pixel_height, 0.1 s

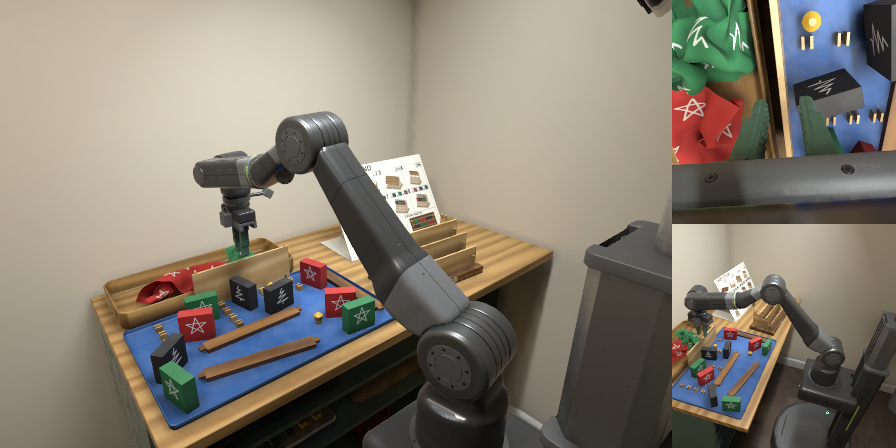R -262 480 1055, 0 100 0, 60 0 -80, 26. Base. Camera 618, -1 36 93, 100 2 0

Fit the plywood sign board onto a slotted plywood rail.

R241250133 B500500500
